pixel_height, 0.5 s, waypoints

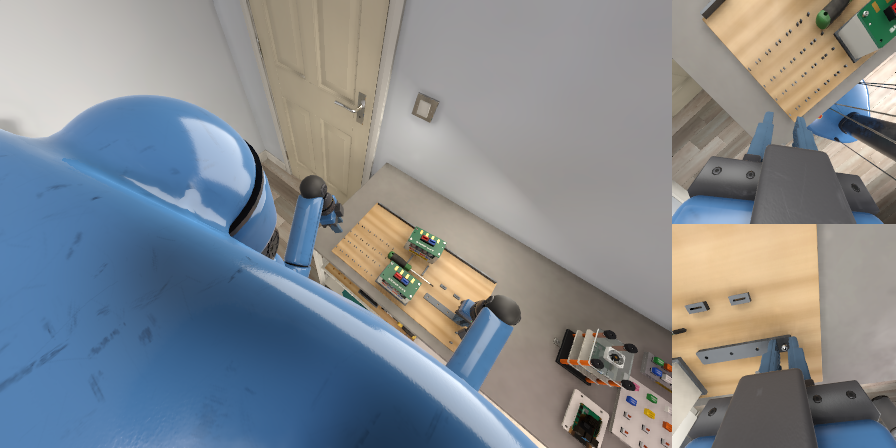R 432 842 82, 0 100 0, 75 0 -66, 15. L 8 719 389, 32 95 -2, -5 0 -100, 30. Base. Camera 874, 0 88 48, 100 0 0

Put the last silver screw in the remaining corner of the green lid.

R460318041501496499485 L337224155500500500500 B500500500
